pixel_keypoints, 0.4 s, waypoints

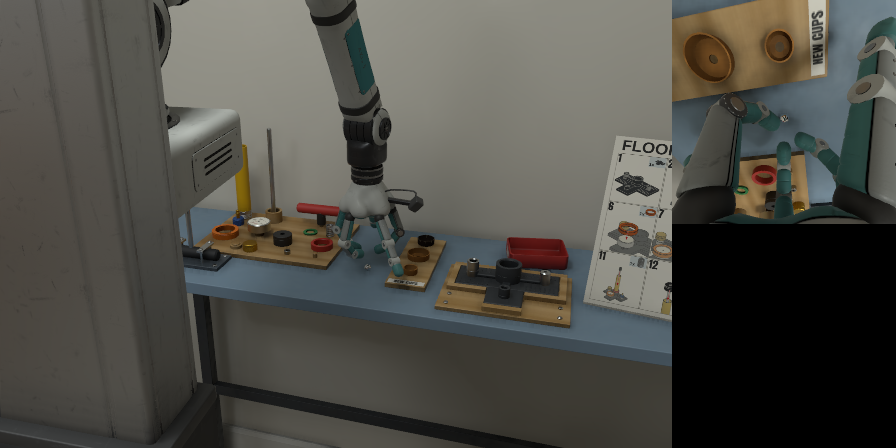R 61 57 1324, 2 92 38, -99 7 -12, 26, tips 0 -21 133, 111 -36 131, 12 17 133, -12 17 132, -113 -37 129. Base. Camera 1356, -2 -92 -38

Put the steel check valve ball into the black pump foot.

R530485511543568511518571510t500500500i502499498m500500500r500500500l500500500
